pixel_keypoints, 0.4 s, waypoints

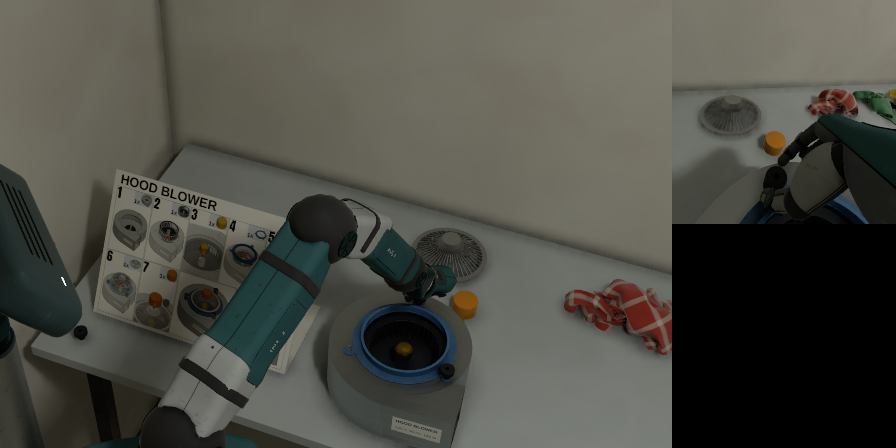R 165 135 1965, -25 43 87, 92 -16 35, 20, tips 16 22 124, 16 71 125, 7 44 67. Base. Camera 1569, 4 -73 -68

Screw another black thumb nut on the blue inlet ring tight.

R598536513576610497591594504t500500501i500501500m499500506 B500500500
